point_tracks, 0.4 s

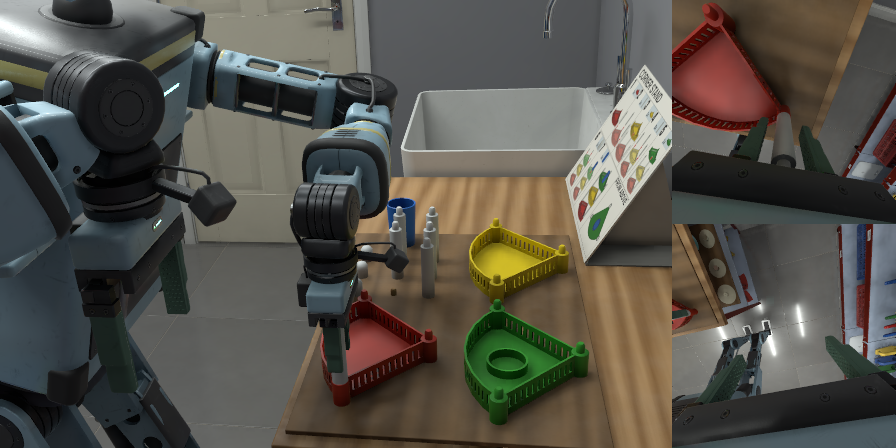R -159 97 667, 7 91 41, -18 42 -89, 110. L 4 173 1048, 7 91 41, -18 42 -89, 44. Base. Camera 676, -7 -91 -41
0: (125.0, 207.2, 0.618)
1: (177.8, 297.2, 0.725)
2: (118.8, 380.0, 0.609)
10: (331.1, 272.6, 0.999)
11: (333.4, 364.6, 1.019)
12: (341.8, 338.0, 1.076)
base: (0.000, 0.000, 0.000)

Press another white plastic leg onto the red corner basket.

0: (124.7, 207.3, 0.618)
1: (177.6, 297.3, 0.725)
2: (118.5, 380.1, 0.609)
10: (330.6, 262.8, 0.994)
11: (333.1, 355.5, 1.014)
12: (341.5, 329.4, 1.071)
